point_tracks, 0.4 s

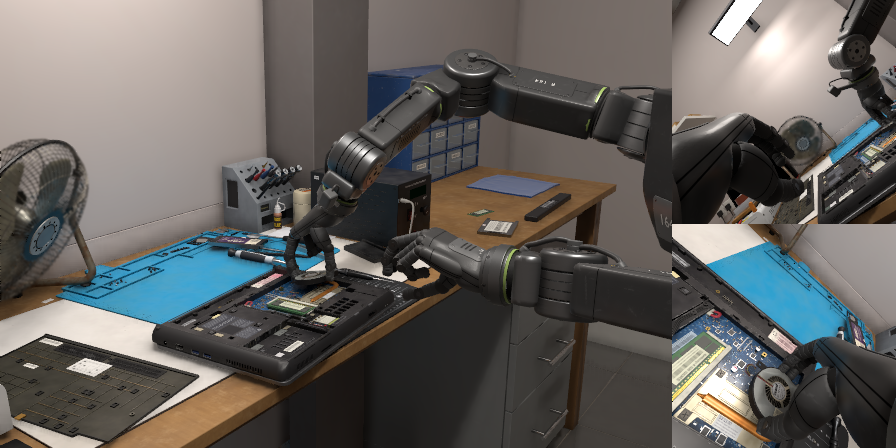R -37 80 1165, 10 98 15, -83 0 56, 51, tips 13 7 105, 20 71 105, 6 72 105, -8 34 48, -18 34 43. L 79 66 857, -65 50 57, 54 83 -11, 23, tips 13 -22 105, 20 -57 106, 5 -57 105, -8 -34 55, -18 -33 50. Camera 450, 0 -96 -28
0: (303.6, 198.8, 1.147)
1: (330.1, 273.2, 1.145)
2: (294.1, 271.6, 1.185)
3: (0.013, 0.007, 0.105)
4: (0.020, 0.071, 0.105)
5: (0.006, 0.072, 0.105)
6: (-0.008, 0.034, 0.048)
7: (-0.018, 0.034, 0.043)
10: (478.6, 228.5, 0.789)
11: (411.3, 294.2, 0.855)
12: (391.3, 263.9, 0.860)
13: (0.013, -0.022, 0.105)
14: (0.020, -0.057, 0.106)
15: (0.005, -0.057, 0.105)
16: (-0.008, -0.034, 0.055)
17: (-0.018, -0.033, 0.050)

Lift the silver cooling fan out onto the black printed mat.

0: (327.6, 184.9, 1.141)
1: (344.2, 260.5, 1.153)
2: (314.5, 256.2, 1.182)
3: (0.014, 0.022, 0.103)
4: (0.019, 0.065, 0.105)
5: (0.005, 0.063, 0.104)
10: (478.6, 228.6, 0.789)
11: (411.3, 294.4, 0.855)
12: (391.1, 263.8, 0.860)
15: (0.005, -0.056, 0.105)
16: (-0.008, -0.035, 0.055)
